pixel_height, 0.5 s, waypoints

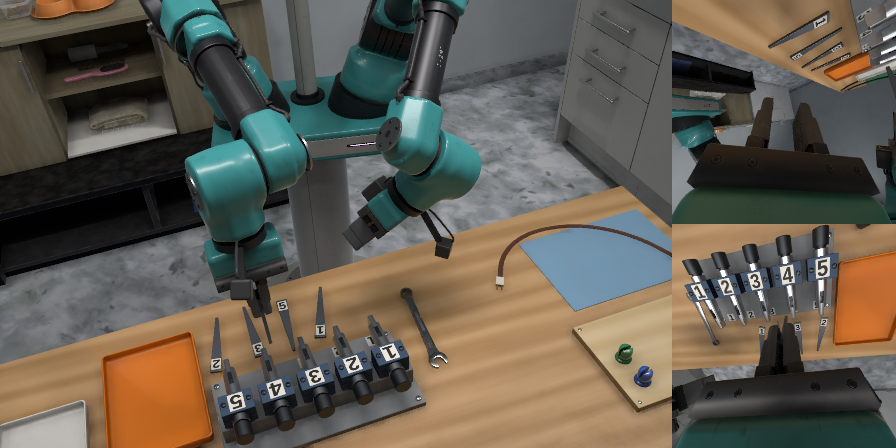R -151 640 590, 10 98 -16, -94 4 -33, 4. L -9 677 763, -67 73 10, -47 -32 -82, 28. Camera 832, -5 65 76, 100 7 0

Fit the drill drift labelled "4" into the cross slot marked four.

R255316180499501504496 L370227156469561456500
